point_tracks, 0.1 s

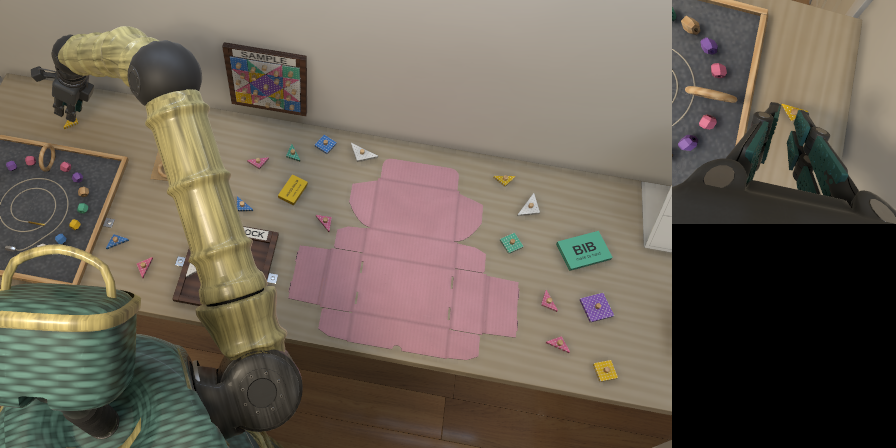R -657 -285 1664, -39 35 85, 28 -84 47, 22. Base. Camera 2251, 3 -47 -88
0: (70.0, 81.2, 1.562)
1: (63.5, 113.5, 1.655)
2: (71.3, 100.6, 1.674)
base: (0.000, 0.000, 0.000)

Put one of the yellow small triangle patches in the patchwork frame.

0: (61.0, 78.6, 1.588)
1: (55.3, 109.0, 1.683)
2: (64.1, 96.5, 1.702)
